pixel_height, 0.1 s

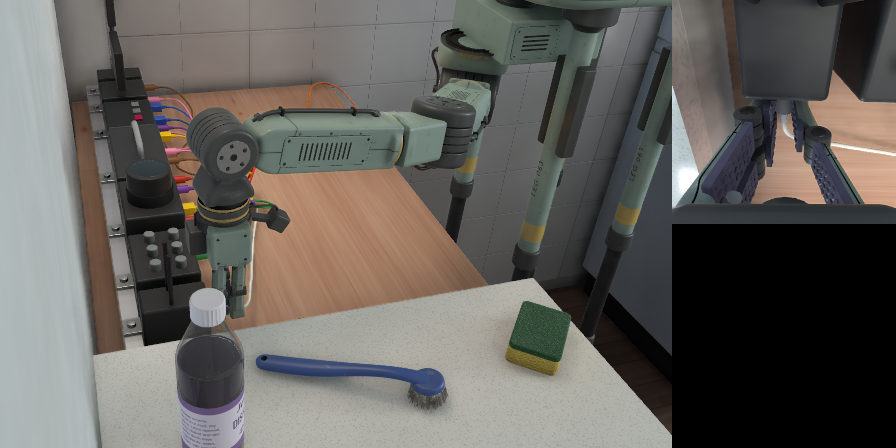R -106 656 762, 0 100 0, -35 0 94, 12. Base. Camera 714, 4 56 83, 100 -7 0

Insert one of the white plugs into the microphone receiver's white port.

R213302059499501503488 B500500500
